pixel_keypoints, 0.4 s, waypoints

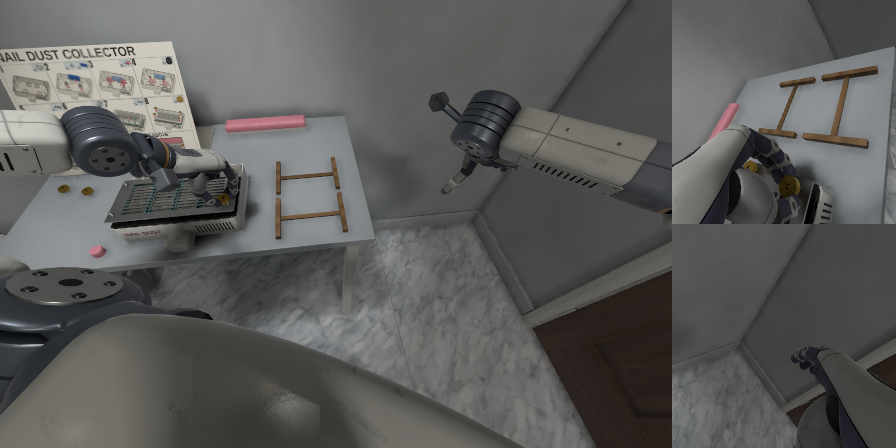R 298 -104 578, 1 51 86, 84 -47 27, 96, tips 15 -29 113, 21 122 114, 4 122 115, -12 123 111, -29 119 90. L -242 -58 552, 0 58 81, -61 65 -46, 17, tips 15 -31 124, 23 -63 125, 7 -62 124, -10 -43 56, -22 -42 51. Base. Head 23 54. Camera 520, 0 -58 -81

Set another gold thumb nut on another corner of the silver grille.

R659364500t500500500i500500500m500500499r500501500l500500500 L364393511383464515391456502t502487497i499508497m500505498r500501500l500500500 B500500500
